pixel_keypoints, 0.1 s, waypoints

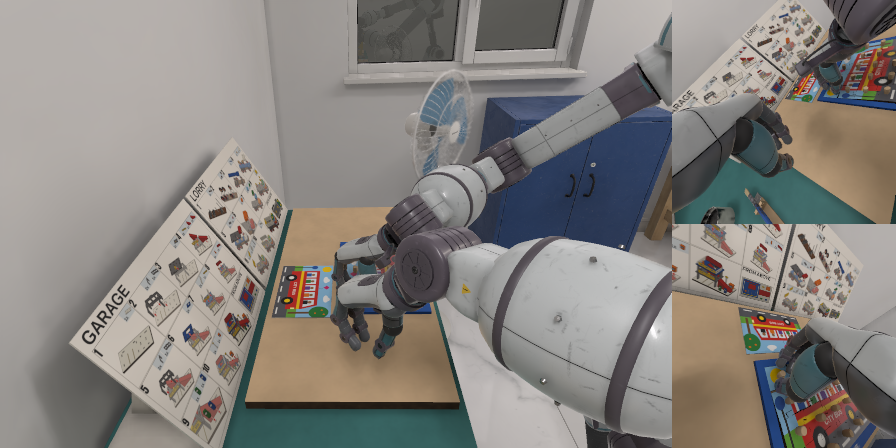R 46 155 933, 1 85 53, -77 -33 55, 18, tips 21 39 153, 34 78 154, 9 77 153. L 55 195 676, 3 87 50, 78 29 -56, 18, tips 21 -39 154, 34 -77 155, 9 -77 154. Base. Camera 1451, -3 -87 -50

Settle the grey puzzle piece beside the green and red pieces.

R522518493528590491513578495t500500500i500500501m500501501 L533589500542683498522665502t500500500i500499500m500500500 B500500500
